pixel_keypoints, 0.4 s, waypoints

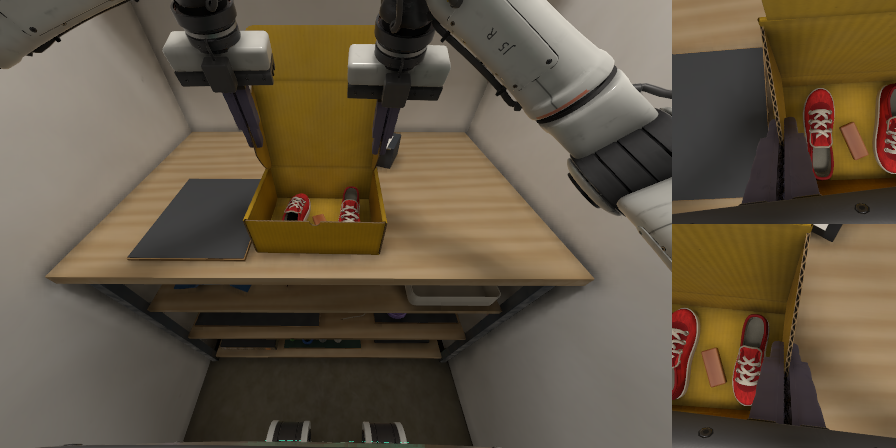R 85 -153 440, 2 39 92, 100 6 -5, 2. L -159 -167 439, -2 44 90, 100 -5 4, 3. Base. Camera 1265, 0 -69 -72

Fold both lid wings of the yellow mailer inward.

R554355480534406504549408504 L390337470425399500411399501 B500500500
